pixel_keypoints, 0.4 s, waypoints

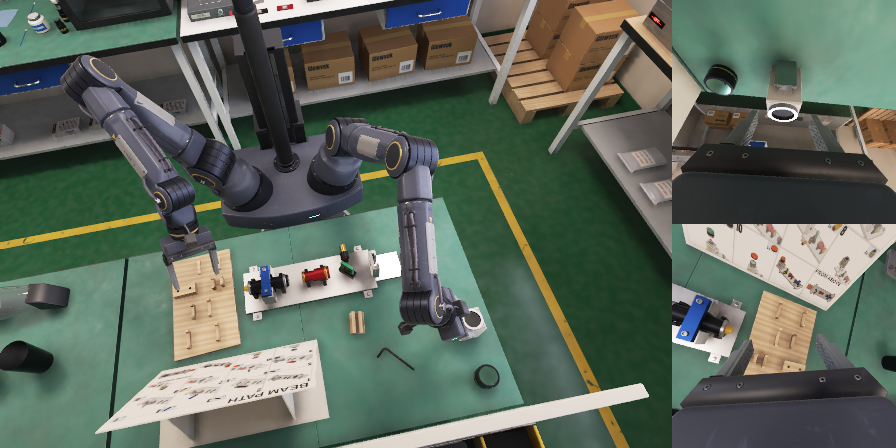R -353 132 958, 5 89 46, -80 31 -51, 90. L 306 228 917, 61 28 74, -20 -85 49, 74. Base. Camera 1049, -6 -49 -87

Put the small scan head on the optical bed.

R349515500 L613635544 B500500500
